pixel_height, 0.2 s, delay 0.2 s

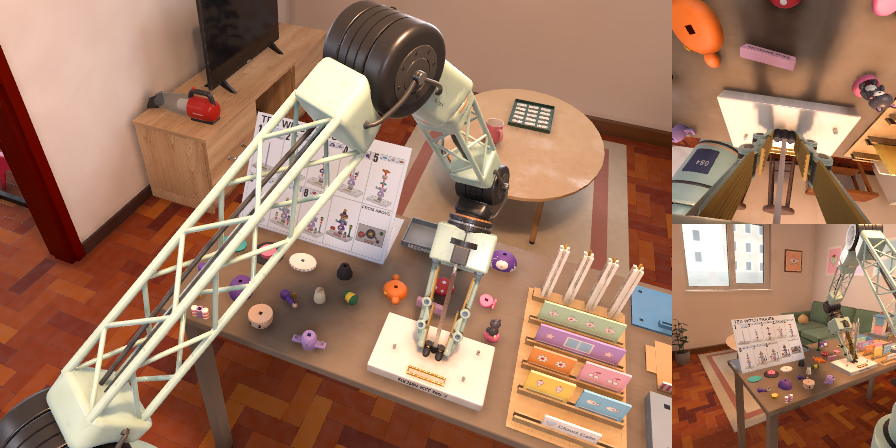R 238 896 659, -23 80 -56, 93 0 -38, 42. Camera 956, 2 66 75, 100 -3 0

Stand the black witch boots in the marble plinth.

R436338060500500500520
